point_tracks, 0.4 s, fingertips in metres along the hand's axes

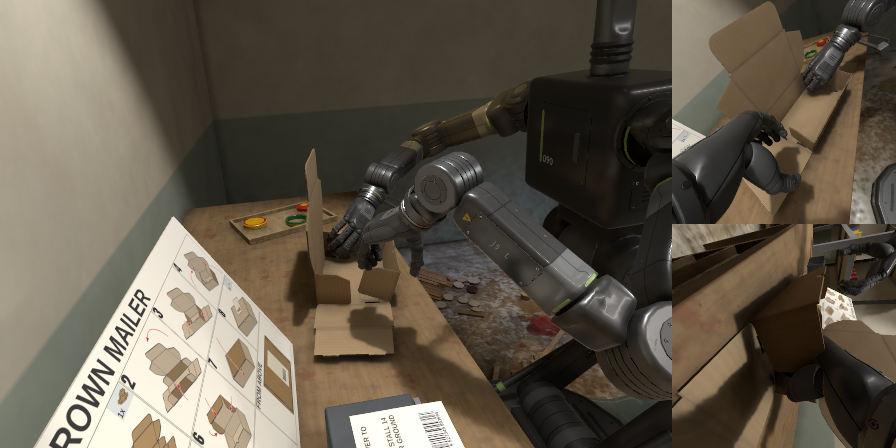R 8 69 1017, -66 72 22, 7 35 -93, 0, tips 16 45 122, 17 57 126, 5 54 125, -12 50 122, -28 50 109. L 104 69 734, 13 82 56, 79 25 -56, 61, tips 15 -9 124, 21 -84 125, 4 -85 125, -13 -85 122, -28 -87 110. Base. Camera 1277, -6 -92 -39
0: (371.3, 215.4, 0.991)
1: (338.0, 249.3, 1.027)
2: (338.6, 252.6, 1.008)
3 thumb: (0.016, 0.045, 0.122)
4 index: (0.017, 0.057, 0.126)
5 middle: (0.005, 0.054, 0.125)
6 ring: (-0.012, 0.050, 0.122)
7 little: (-0.028, 0.050, 0.109)
10: (389.5, 205.0, 0.667)
11: (414.1, 269.2, 0.712)
12: (374.4, 255.5, 0.756)
13 thumb: (0.015, -0.009, 0.124)
14 index: (0.021, -0.084, 0.125)
15 middle: (0.004, -0.085, 0.125)
16 ring: (-0.013, -0.085, 0.122)
17 little: (-0.028, -0.087, 0.110)
base: (0.000, 0.000, 0.000)

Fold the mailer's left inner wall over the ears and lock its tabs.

0: (373.9, 221.1, 0.999)
1: (339.1, 253.4, 1.033)
2: (339.7, 256.6, 1.014)
3 thumb: (0.019, 0.074, 0.104)
4 index: (0.020, 0.034, 0.116)
5 middle: (0.004, 0.044, 0.121)
6 ring: (-0.011, 0.046, 0.120)
7 little: (-0.027, 0.050, 0.108)
10: (397.4, 246.1, 0.585)
11: (429.0, 290.9, 0.665)
12: (381.5, 278.7, 0.696)
17 little: (-0.028, -0.087, 0.109)
